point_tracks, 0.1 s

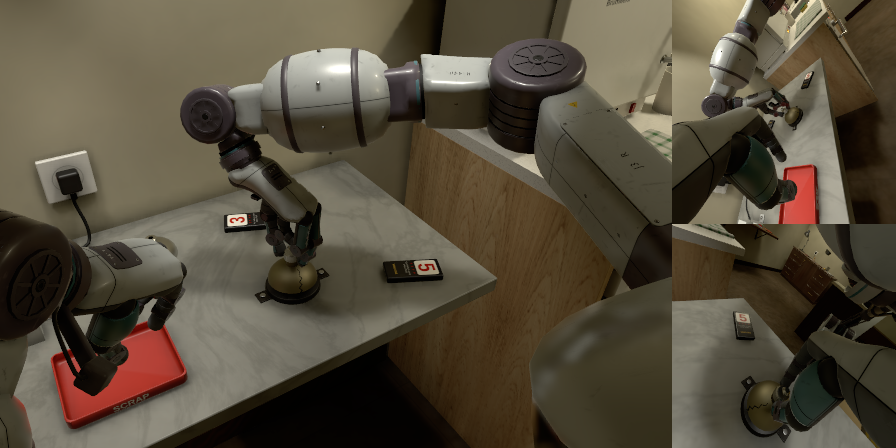R -73 46 902, -2 81 59, 83 34 -44, 13, tips 23 35 153, 23 79 154, 9 56 78. L -216 120 602, -26 65 72, -51 54 -67, 19, tips 21 -31 153, 22 -85 155, 9 -54 93. Camera 640, 2 -81 -58
0: (288.2, 189.2, 0.832)
1: (282.4, 247.8, 0.909)
2: (298.3, 255.0, 0.895)
3: (0.023, 0.035, 0.153)
4: (0.023, 0.079, 0.154)
5: (0.009, 0.056, 0.078)
10: (136.3, 268.2, 0.516)
11: (123.2, 344.9, 0.589)
12: (149.6, 320.9, 0.615)
13: (0.021, -0.031, 0.153)
14: (0.022, -0.085, 0.155)
15: (0.009, -0.054, 0.093)

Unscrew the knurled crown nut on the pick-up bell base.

0: (288.8, 188.9, 0.833)
1: (286.2, 245.1, 0.916)
2: (295.7, 257.1, 0.891)
3: (0.024, 0.033, 0.153)
4: (0.023, 0.082, 0.154)
10: (136.9, 267.9, 0.516)
11: (123.7, 344.6, 0.590)
12: (150.1, 320.7, 0.616)
15: (0.008, -0.055, 0.093)
